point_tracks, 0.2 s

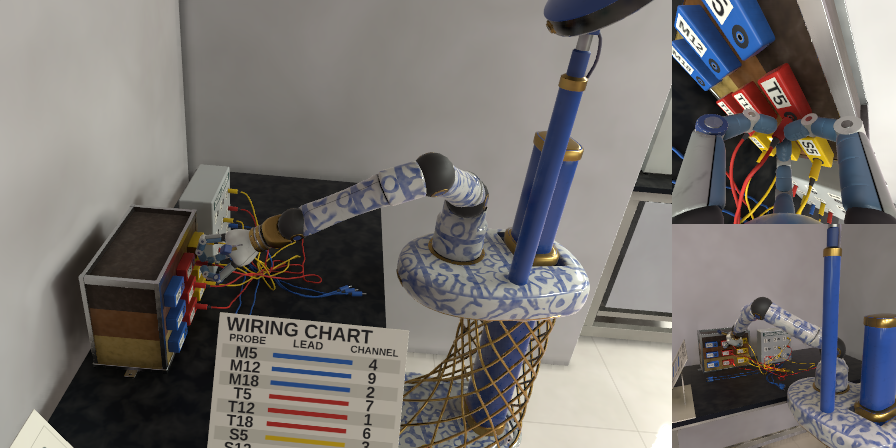R -318 93 1394, -90 36 25, -19 -83 52, 13, tips 0 -17 132, 7 5 127, -16 9 133. Base. Camera 990, 7 -86 -50
0: (243.6, 244.3, 1.364)
1: (200.4, 268.4, 1.386)
2: (199.4, 256.2, 1.403)
3: (0.000, -0.017, 0.132)
4: (0.007, 0.005, 0.127)
5: (-0.016, 0.009, 0.133)
base: (0.000, 0.000, 0.000)

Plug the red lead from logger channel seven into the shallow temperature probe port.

0: (245.5, 248.4, 1.368)
1: (200.4, 270.4, 1.385)
2: (199.8, 256.6, 1.404)
3: (0.000, -0.018, 0.132)
4: (0.011, 0.007, 0.129)
5: (-0.017, 0.010, 0.133)
